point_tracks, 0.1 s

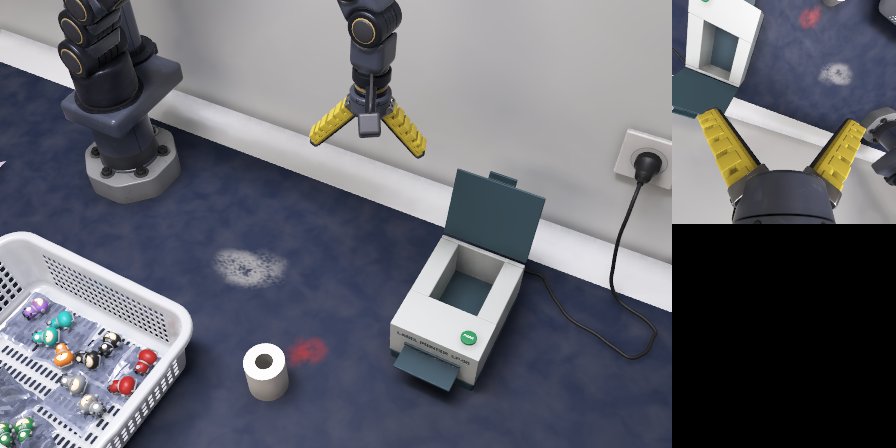R 39 -96 936, -2 73 68, -99 -13 10, 88. Camera 955, -4 -65 -76
0: (371.4, 63.5, 0.854)
1: (409.1, 152.0, 0.931)
2: (324.0, 142.2, 0.942)

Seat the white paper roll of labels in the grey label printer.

0: (368.5, 104.4, 0.882)
1: (388.8, 197.6, 0.949)
2: (313.8, 173.8, 0.963)
